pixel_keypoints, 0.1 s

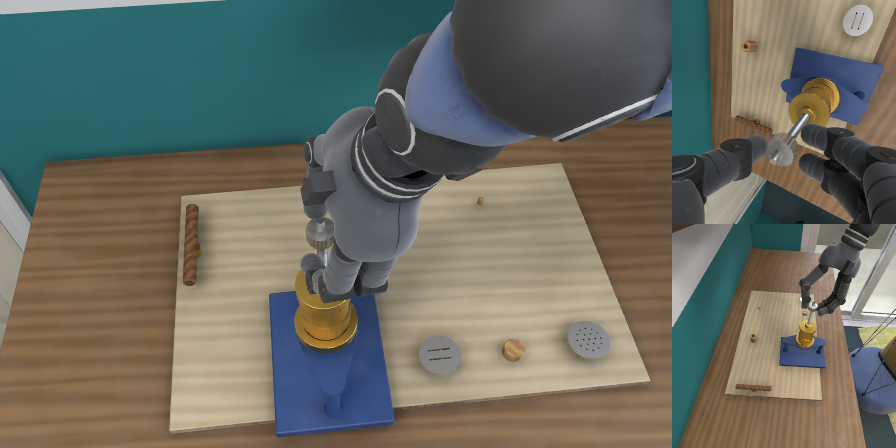R -11 8 587, -27 28 92, 21 95 -22, 30, tips 0 -28 177, 15 25 178, -15 26 178. Camera 1551, -1 -59 -81

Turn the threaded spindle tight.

R522438499473480494502541504t500502500i500500500m500500500
